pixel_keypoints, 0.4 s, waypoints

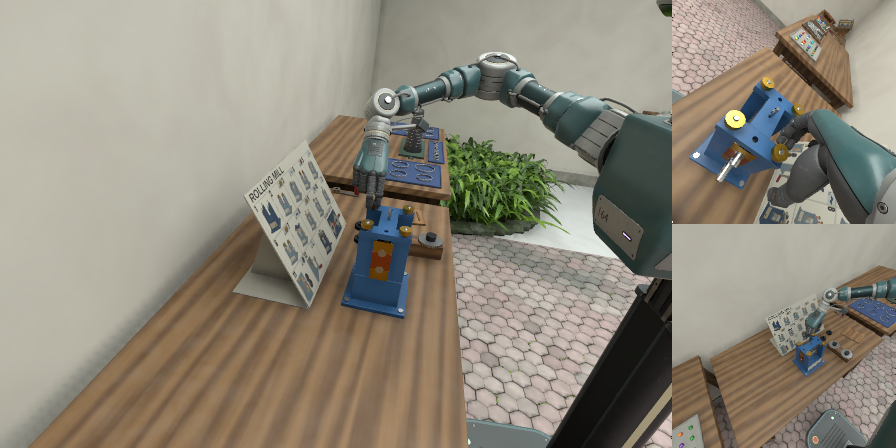R 90 -57 893, -8 87 48, -16 46 -87, 56, tips 7 1 123, 24 72 125, 6 72 125, -10 41 65, -22 39 60. Base. Camera 1362, 8 -87 -49

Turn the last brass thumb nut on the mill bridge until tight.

R544390495538455486537469506t507521501i500500500m500501500r500499500l501500499 B500500501
